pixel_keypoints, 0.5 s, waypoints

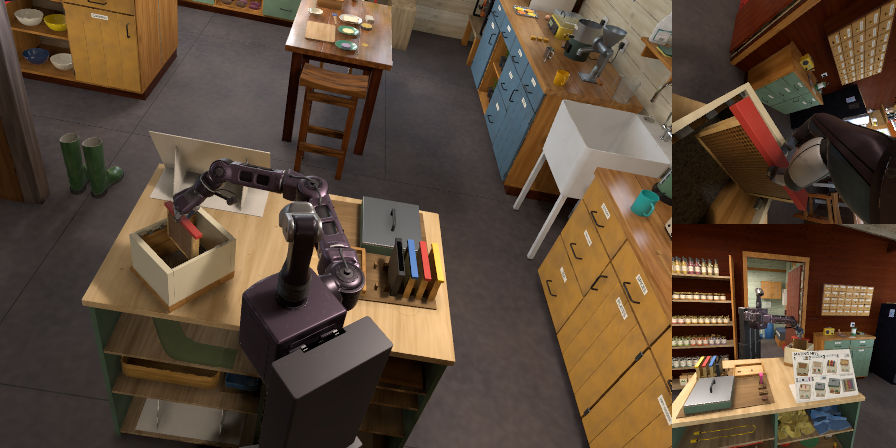R -447 -17 1549, -42 49 76, -68 38 -62, 9, tips 14 24 104, 13 54 105, 6 38 53, -9 36 47, -18 35 43. Base. Camera 1327, 17 -74 -65

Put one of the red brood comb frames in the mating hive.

R357482525350509522345514526t499511497i502490497m500500501r500500500l500500500 B500500500
